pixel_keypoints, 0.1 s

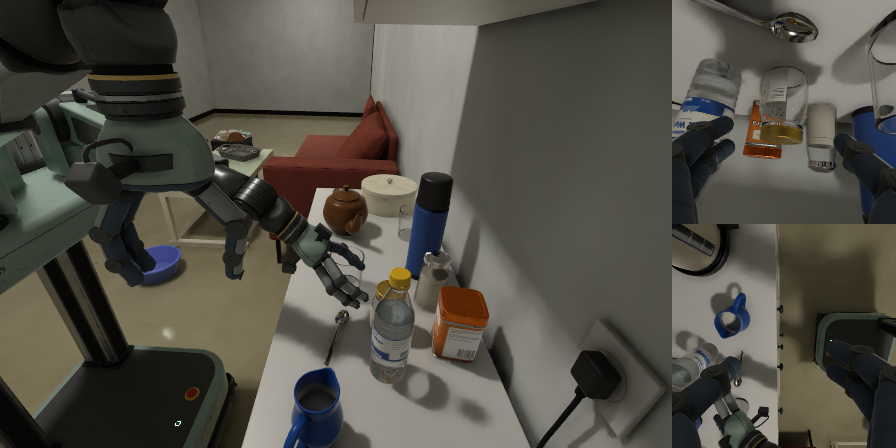R -152 42 317, -2 88 48, -100 -2 -1, 78, tips 0 -48 145, 12 47 147, -12 47 147. L 42 109 606, 75 62 22, 10 -44 89, 90, tips 0 54 146, 12 -53 147, -12 -53 147. Camera 499, 2 -88 -48

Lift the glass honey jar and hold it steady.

R320384501400561498301557505t500500500i500500500m500500500 L475539514525569504521621518t500500500i500500500m500500500
